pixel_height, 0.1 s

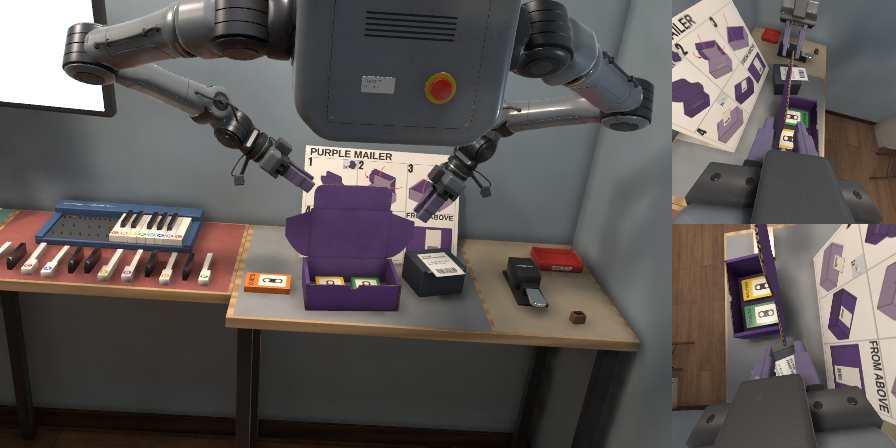R 257 639 1515, -53 85 -5, -10 0 100, 29. L -24 570 1487, 82 57 8, 10 0 -100, 30. Base. Camera 835, 3 41 91, 100 -8 0

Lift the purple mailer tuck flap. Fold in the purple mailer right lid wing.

R419215188 L309183260500500500500
